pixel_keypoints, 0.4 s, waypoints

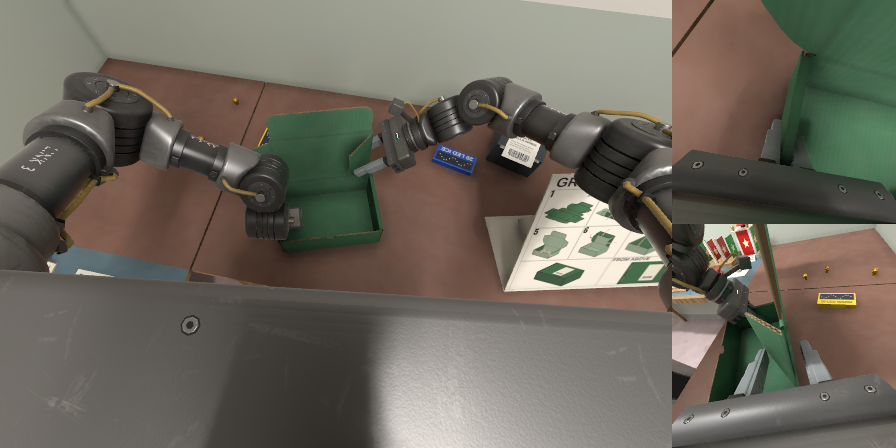R 51 -142 725, -83 31 46, -11 -91 40, 44. L -135 -12 794, -5 -2 100, 99 -10 5, 9. Base. Camera 743, 0 -41 -91

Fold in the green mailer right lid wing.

R598339423557410463548369464 L439497511454490509435493508 B500500500
